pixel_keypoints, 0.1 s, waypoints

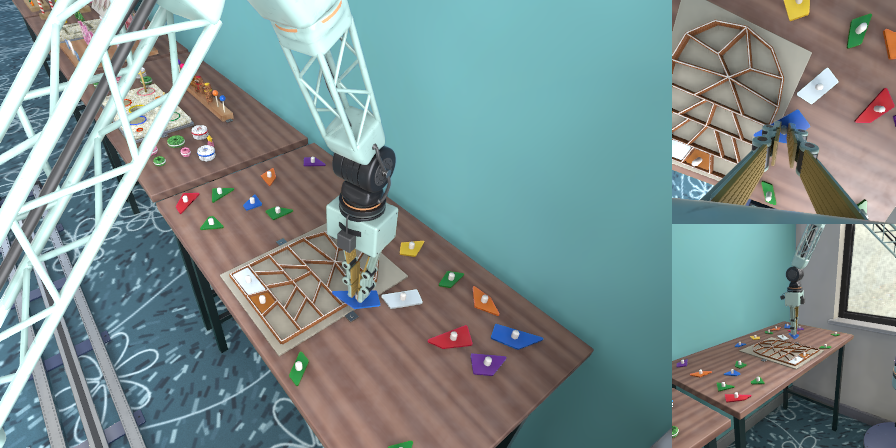R 52 148 1012, 1 76 65, 80 39 -46, 13. Base. Camera 863, 0 -75 -66

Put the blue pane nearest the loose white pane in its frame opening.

R520534509515584509523594510
